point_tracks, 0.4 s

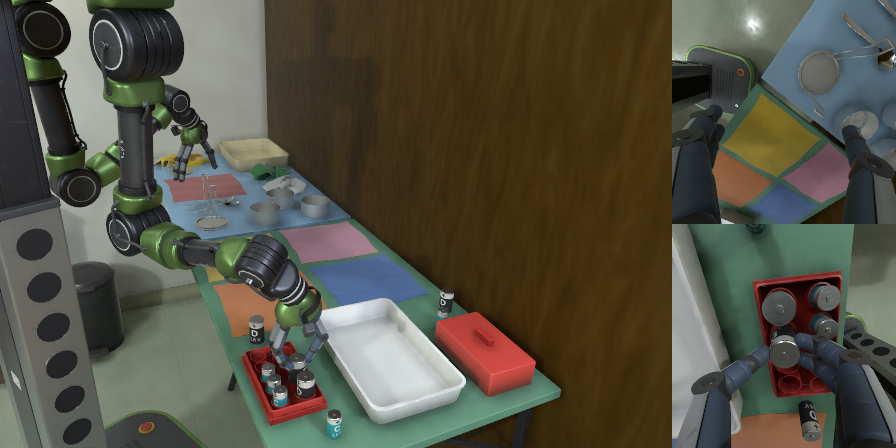R -75 263 1014, -5 92 39, -91 12 -39, 24, tips 0 -22 144, 12 19 146, -12 20 146. L -426 -165 1588, -3 92 40, 52 -33 79, 126, tips 0 75 145, 12 -74 147, -12 -74 147. Base. Camera 1523, 3 -92 -40
0: (297.7, 304.5, 0.968)
1: (307.2, 354.7, 1.023)
2: (286.0, 359.6, 1.006)
3: (0.000, -0.022, 0.144)
4: (0.012, 0.019, 0.146)
5: (-0.012, 0.020, 0.146)
10: (193.2, 130.8, 1.540)
11: (213.1, 163.7, 1.645)
12: (178.3, 175.4, 1.530)
13: (0.000, 0.075, 0.145)
14: (0.012, -0.074, 0.147)
15: (-0.012, -0.074, 0.147)
base: (0.000, 0.000, 0.000)

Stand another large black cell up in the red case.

0: (297.8, 309.3, 0.972)
1: (303.8, 359.8, 1.024)
2: (289.7, 363.1, 1.013)
3: (0.000, -0.005, 0.138)
4: (0.012, 0.005, 0.141)
5: (-0.012, 0.006, 0.141)
10: (193.2, 130.8, 1.540)
11: (213.2, 163.6, 1.645)
12: (178.4, 175.4, 1.530)
